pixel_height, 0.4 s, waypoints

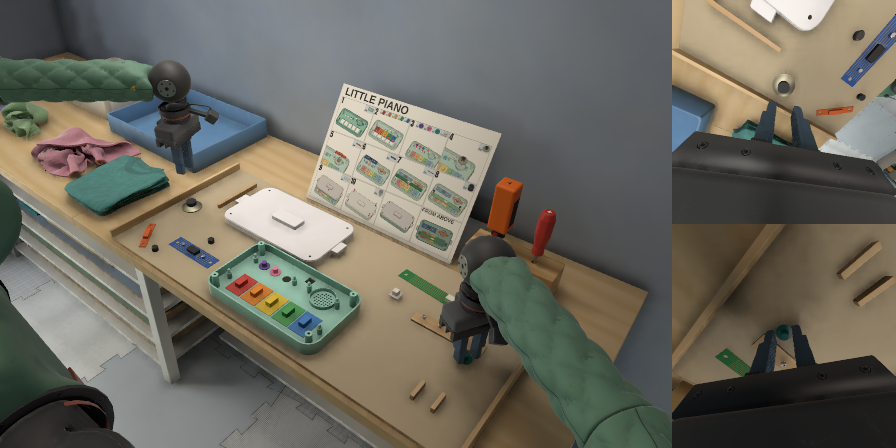R 242 770 665, 0 100 0, -93 0 -36, 23. L -350 673 1144, 0 100 0, -34 0 -94, 22. Camera 802, 1 59 81, 100 -1 0

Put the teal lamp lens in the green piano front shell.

R467352032501500499477 L183165129
